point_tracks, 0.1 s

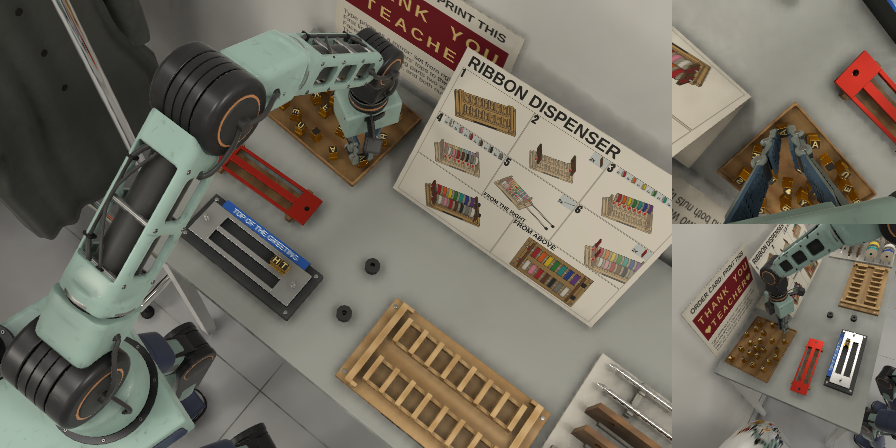R 46 -131 1240, -3 38 92, -94 31 -16, 14. Camera 1129, 3 -39 -92
0: (364.8, 116.1, 1.129)
1: (369.0, 148.1, 1.242)
2: (351.4, 153.7, 1.237)

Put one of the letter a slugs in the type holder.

0: (364.8, 115.6, 1.127)
1: (367.6, 148.0, 1.240)
2: (353.0, 152.6, 1.236)
